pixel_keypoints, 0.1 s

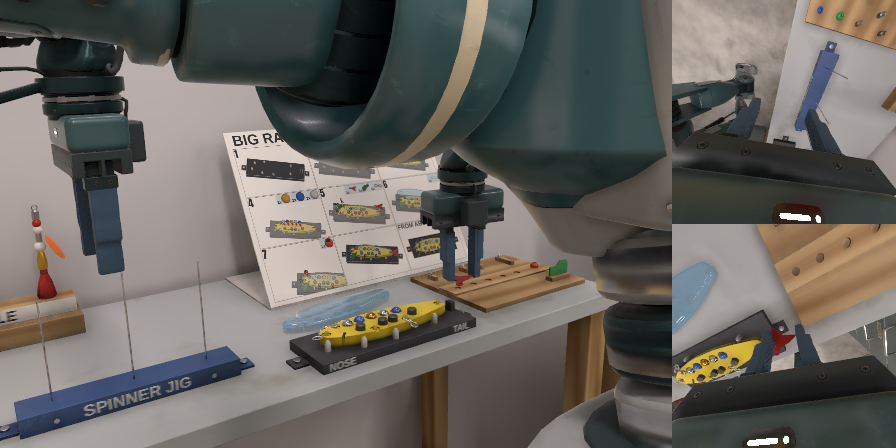R 185 68 884, 4 97 24, 95 -11 29, 31. L -211 23 540, 3 97 23, -53 -18 83, 63. Base. Camera 341, -3 -97 -23

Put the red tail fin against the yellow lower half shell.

R622453487605574497637574476 L250336500 B500500500
